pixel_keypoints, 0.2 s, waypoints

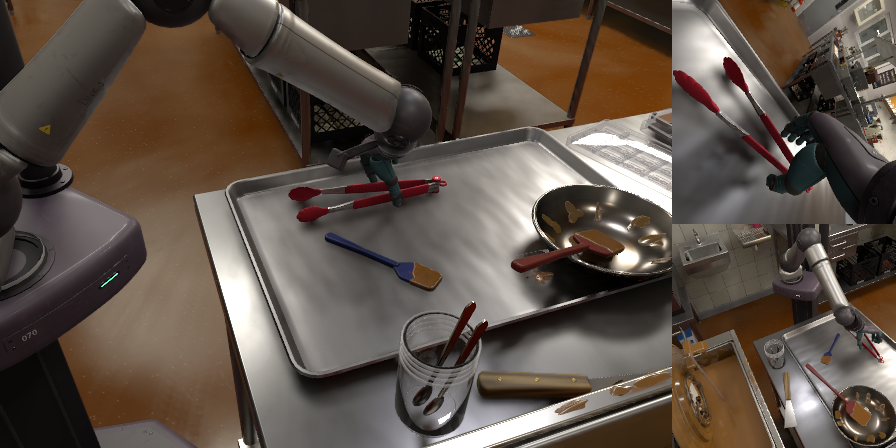R 86 -63 1039, 25 68 68, -39 -57 72, 62, tips 15 8 124, 21 85 125, 4 85 125, -12 87 122, -27 88 109. Camera 611, 1 -79 -61

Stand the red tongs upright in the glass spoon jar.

R534367502559468501537428504t500500499i500500500m500499500r500500500
